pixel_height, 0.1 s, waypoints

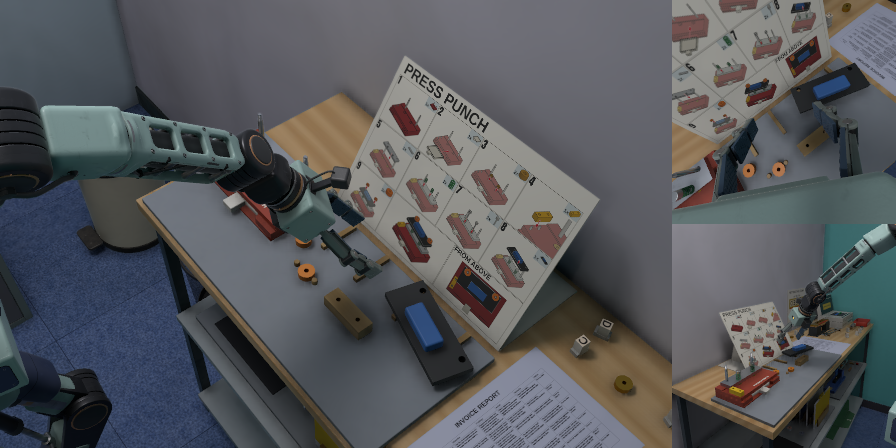R 38 978 787, 59 79 14, 24 0 -97, 96. Base. Camera 1117, 0 76 64, 100 0 0

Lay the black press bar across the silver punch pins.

R391276124500497501500 B500500500
